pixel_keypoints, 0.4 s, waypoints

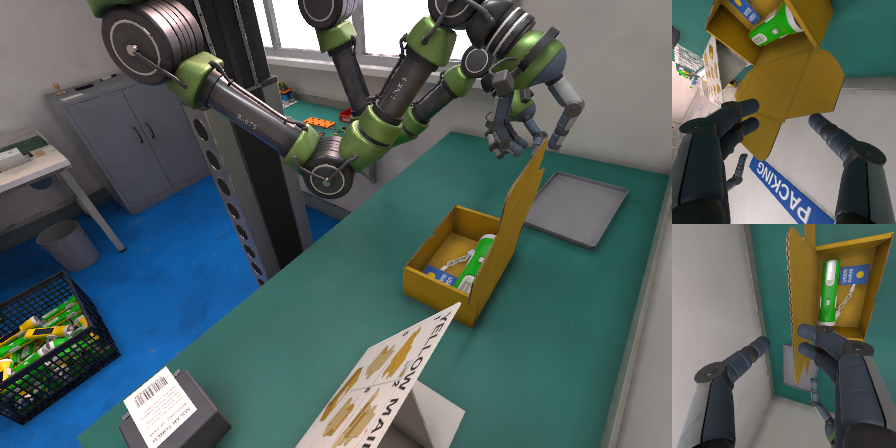R 306 -126 496, 37 83 41, -68 -5 73, 30, tips 0 -24 146, 12 23 147, -12 23 147. L 388 -154 688, -7 95 -29, 98 12 14, 55, tips 0 37 145, 12 -35 147, -12 -35 147. Base. Camera 602, -12 -77 -63

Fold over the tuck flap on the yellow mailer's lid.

R687254499718372496678379503t500500501i500500500m500500500 L691286450724361458679376529t500499500i500500500m500500500
